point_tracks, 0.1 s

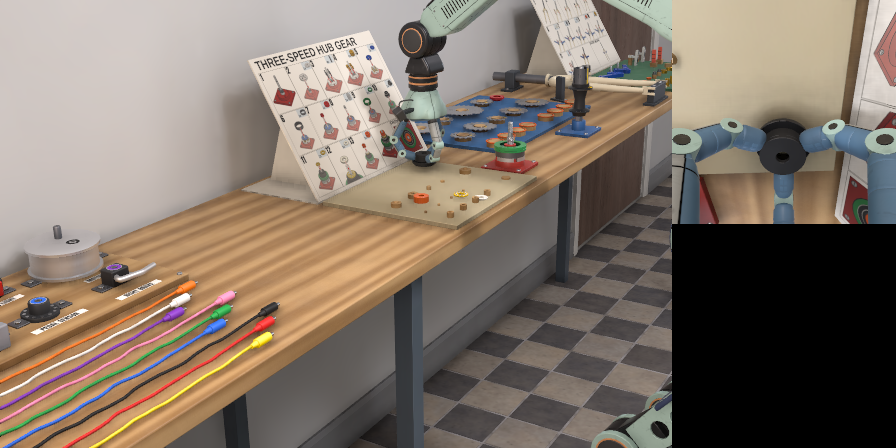R 183 -134 1951, 4 94 33, -39 -29 88, 32, tips 0 -25 132, 20 12 132, -20 11 132. Base. Camera 551, -4 -94 -33
0: (422.3, 101.9, 1.912)
1: (428.8, 161.5, 1.928)
2: (417.2, 155.8, 1.974)
3: (0.000, -0.025, 0.132)
4: (0.020, 0.012, 0.132)
5: (-0.020, 0.011, 0.132)
base: (0.000, 0.000, 0.000)

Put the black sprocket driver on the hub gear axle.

0: (424.7, 88.3, 1.902)
1: (429.5, 147.5, 1.925)
2: (421.1, 143.7, 1.958)
3: (0.000, -0.021, 0.130)
4: (0.014, 0.008, 0.128)
5: (-0.013, 0.008, 0.128)
